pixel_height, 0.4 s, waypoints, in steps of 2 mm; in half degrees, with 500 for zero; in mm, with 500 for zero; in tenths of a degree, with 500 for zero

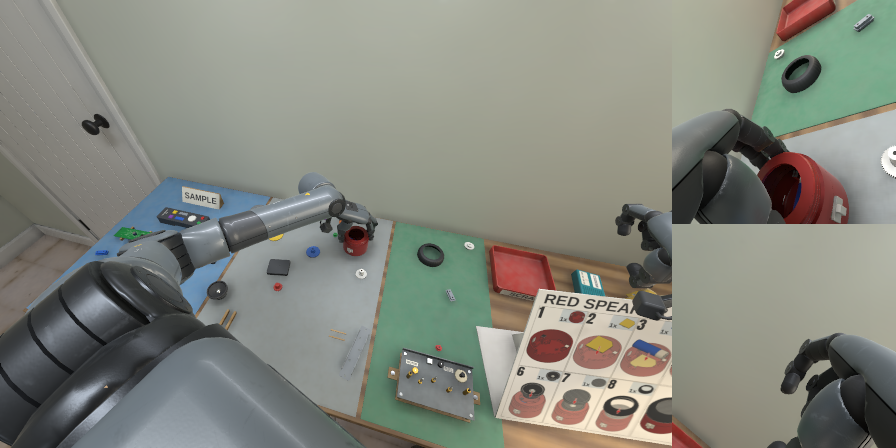R 458 351 261, 28 87 41, 19 -46 87, 26, tips 17 17 108, 27 75 109, 6 44 74, -13 40 67. L 57 636 523, -1 100 4, -97 0 -24, 67, tips 16 -8 124, 28 -92 127, 6 -90 124, -14 -43 57. Base. Camera 1515, 0 74 67, 100 0 0

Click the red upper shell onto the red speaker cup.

R628249582500500500501t500500500i500500500m500500500r500500499 L354237436500500500486t501488500i500504501m500507500r500500500 B500500500
